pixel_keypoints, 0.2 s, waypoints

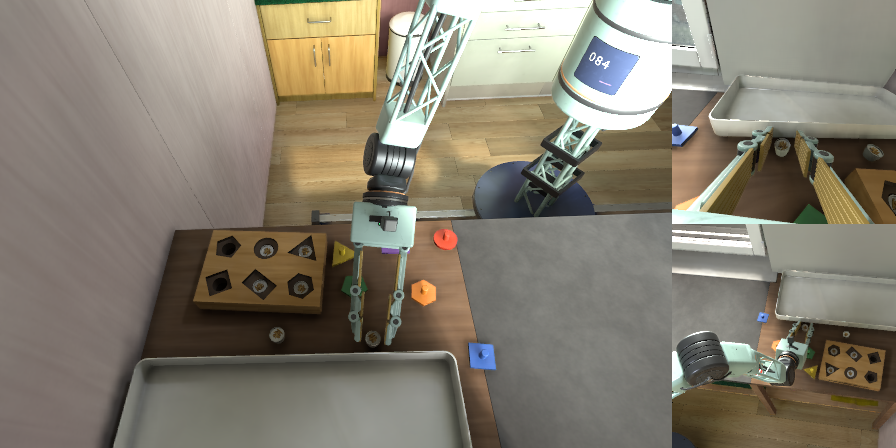R 73 203 737, -9 99 -4, -99 -9 12, 44. Base. Camera 775, -4 -56 -83

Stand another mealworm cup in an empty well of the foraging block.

R543564501553659501520653501 B500500500
